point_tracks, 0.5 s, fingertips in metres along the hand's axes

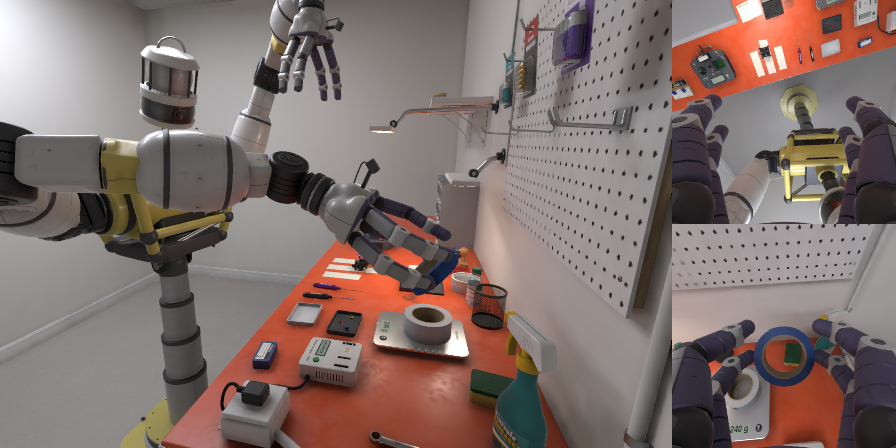R 187 59 657, 87 47 -16, -30 25 -92, 94, tips 29 -60 235, 29 60 235, -29 66 235, -29 -65 235. L -79 -447 1131, 0 97 24, -51 20 -84, 202, tips 29 117 235, 29 -117 234, -29 -117 234, -29 117 234. Camera 1333, 0 -97 -24
0: (376.4, 224.5, 0.676)
1: (432.4, 244.3, 0.709)
2: (429.9, 263.8, 0.604)
3 thumb: (0.029, -0.060, 0.235)
4 index: (0.029, 0.060, 0.235)
5 middle: (-0.029, 0.066, 0.235)
6 ring: (-0.029, -0.065, 0.235)
10: (311.0, 50.3, 1.102)
11: (290.9, 84.7, 1.038)
12: (328.9, 93.4, 1.223)
13 thumb: (0.029, 0.117, 0.235)
14 index: (0.029, -0.117, 0.234)
15 middle: (-0.029, -0.117, 0.234)
16 ring: (-0.029, 0.117, 0.234)

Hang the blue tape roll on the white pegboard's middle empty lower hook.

0: (372.6, 212.8, 0.690)
1: (433.1, 214.4, 0.714)
2: (433.3, 228.4, 0.608)
5 middle: (-0.029, 0.036, 0.231)
6 ring: (-0.029, -0.037, 0.230)
10: (310.9, 50.3, 1.102)
11: (290.9, 84.8, 1.038)
12: (328.9, 93.3, 1.223)
